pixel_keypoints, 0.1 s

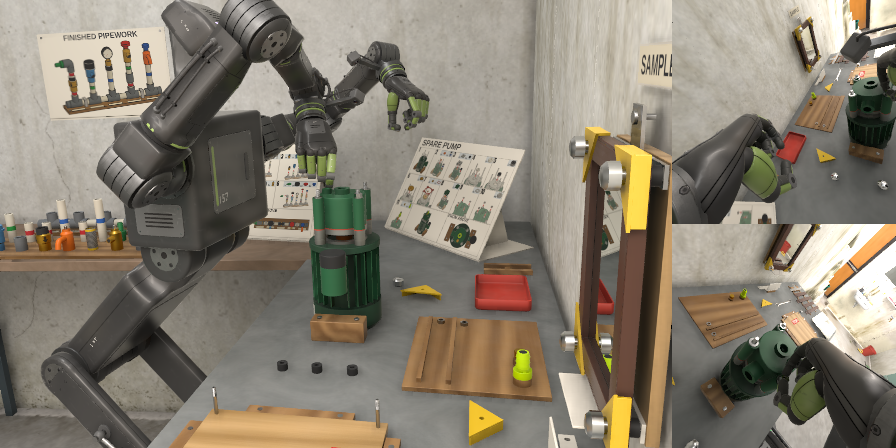R -19 -68 1176, 4 97 25, 17 24 -95, 0, tips 18 37 106, 19 57 107, 7 45 63, -10 43 56, -22 42 51. L 152 -206 1361, -4 100 1, -56 -3 83, 8, tips 18 -30 106, 18 -64 108, 6 -44 74, -10 -40 66, -22 -39 60. Base. Camera 487, -5 -97 -25

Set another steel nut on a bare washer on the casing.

R486353500490444500490446500t500498500i499503500m500500500r500499500l501500500 L568284500561364502571362498t500500500i500500500m500500500r500500500l500500500
